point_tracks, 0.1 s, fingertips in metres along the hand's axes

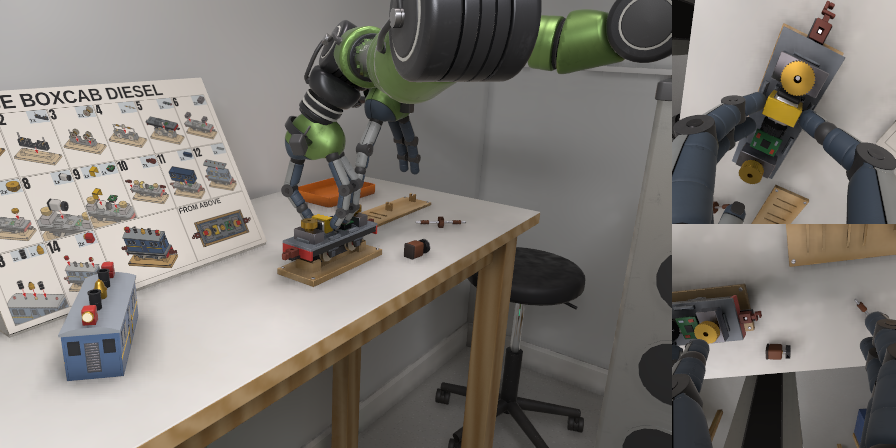R 82 -87 994, -1 95 31, 64 -23 73, 126, tips 0 -75 145, 12 74 147, -12 74 147. L -20 -13 896, 10 97 21, -93 1 37, 32, tips 0 21 146, 12 -24 150, -12 -31 147. Base. Camera 351, 2 -95 -31
0: (387.0, 97.5, 0.956)
1: (357.3, 178.7, 0.940)
2: (408.3, 163.7, 1.047)
3 thumb: (0.000, -0.075, 0.145)
4 index: (0.012, 0.074, 0.147)
5 middle: (-0.012, 0.074, 0.147)
10: (313.2, 134.0, 0.871)
11: (305.8, 214.8, 0.905)
12: (337.6, 214.1, 0.886)
13 thumb: (0.000, 0.021, 0.146)
14 index: (0.012, -0.024, 0.150)
15 middle: (-0.012, -0.031, 0.147)
base: (0.000, 0.000, 0.000)

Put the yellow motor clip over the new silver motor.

0: (378.4, 101.1, 0.939)
1: (348.0, 183.9, 0.923)
2: (400.8, 168.0, 1.030)
10: (308.6, 113.5, 0.855)
11: (291.6, 197.0, 0.894)
12: (344.2, 195.0, 0.865)
13 thumb: (0.000, 0.041, 0.146)
14 index: (0.012, -0.044, 0.147)
15 middle: (-0.012, -0.050, 0.147)
